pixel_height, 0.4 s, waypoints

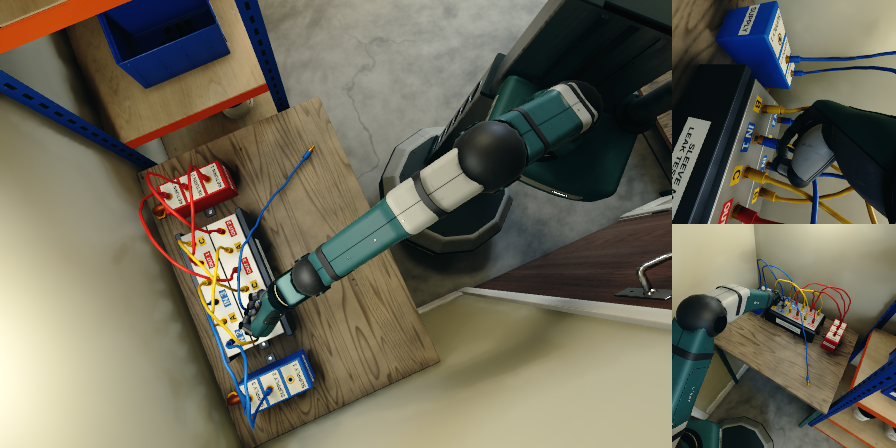R -207 892 -78, -68 71 18, -24 2 -97, 0, tips 17 37 106, 19 55 108, 6 43 72. Base. Camera 1032, -1 99 12, 100 1 0

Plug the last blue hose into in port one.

R245308139500500500506t500496501i499509500m500500503 B500500500
